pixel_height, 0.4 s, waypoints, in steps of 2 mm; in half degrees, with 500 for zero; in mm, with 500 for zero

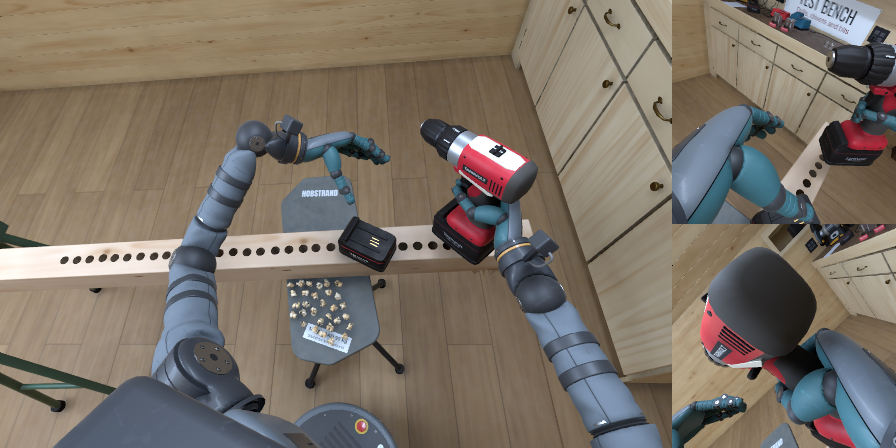R 160 559 374, -75 16 64, 65 -2 76, 0, tips 13 41 119, 17 56 122, 4 46 121, -12 49 119, -28 63 109. L 1 587 427, 62 63 -47, -59 -2 -81, 96, tips 15 11 123, 21 -105 125, 4 -105 126, -12 -105 122, -28 -103 103. Camera 1706, -9 87 49, 99 10 0

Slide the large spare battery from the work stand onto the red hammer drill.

R464186565504515498500t506528485i503484494m501496498r500500500l500500500 L339171561499494497500t500500501i500499500m500500500r500500500l500499500
